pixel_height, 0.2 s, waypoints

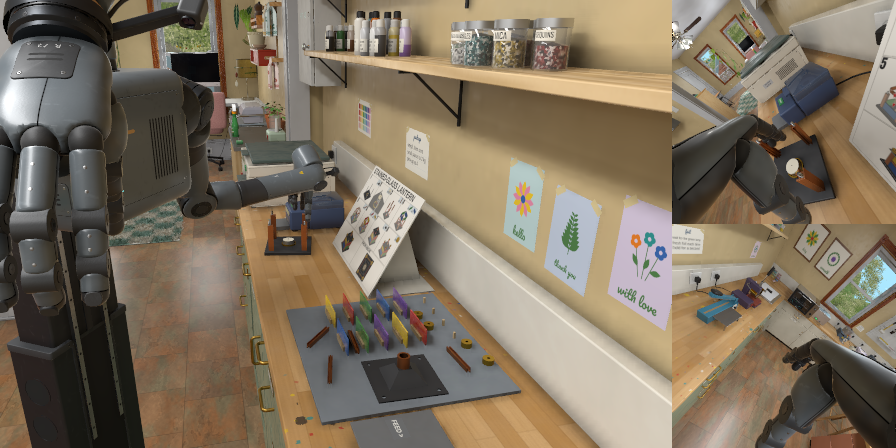R -161 130 334, -1 100 0, 19 1 -98, 96, tips 17 -13 122, 29 106 123, 6 107 125, -18 107 121. L -106 517 1631, -2 100 3, 31 4 -95, 96, tips 17 10 122, 29 -103 125, 6 -106 125, -13 -40 67. Base. Camera 660, 0 32 95, 100 0 0

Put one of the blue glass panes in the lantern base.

R093246530t500500500 L305214140500510500475t500483501i499509500m500512500r500500500
